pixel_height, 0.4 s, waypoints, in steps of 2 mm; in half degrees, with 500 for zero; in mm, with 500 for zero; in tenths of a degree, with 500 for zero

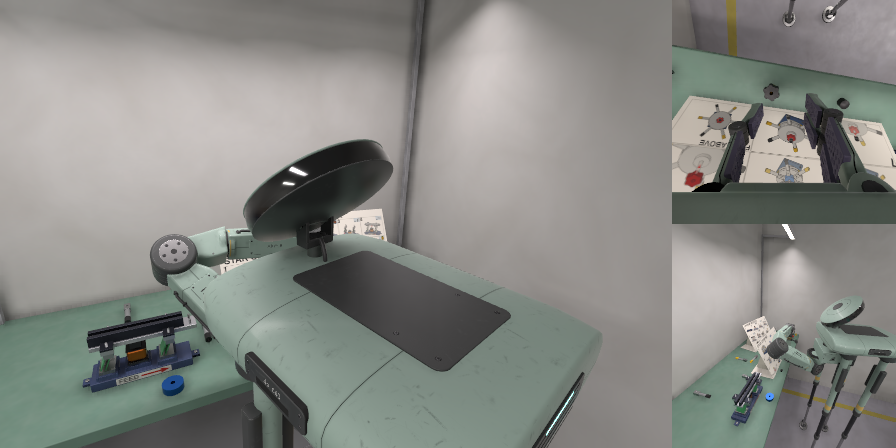R -35 611 906, -1 100 0, -80 -1 -59, 53. Base. Camera 1580, 1 33 94, 100 -3 0

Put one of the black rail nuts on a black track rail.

R324318478501492499500 B500500500
